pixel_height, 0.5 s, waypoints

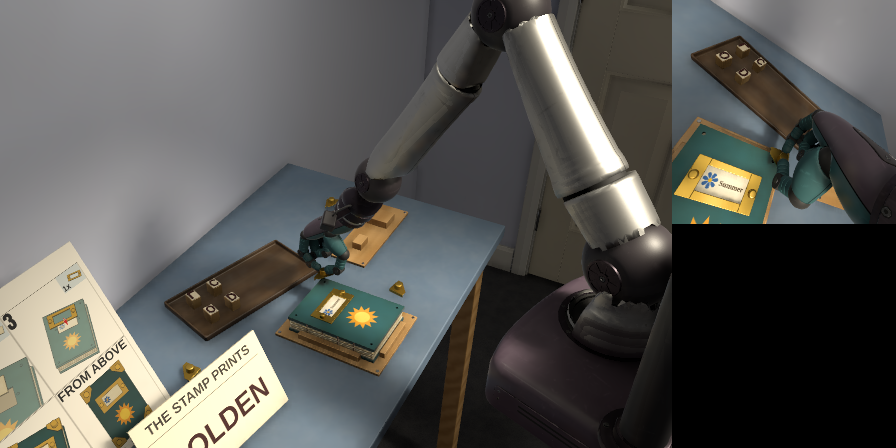R -25 835 1007, 5 99 -14, -81 12 58, 2, tips 17 34 106, 18 58 108, 6 45 63, -11 43 56, -22 42 51. Base. Camera 887, 0 58 81, 100 0 0

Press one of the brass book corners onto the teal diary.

R317256073500501501498t501506498i501493496m500500500r500500500l500500500 B500500500
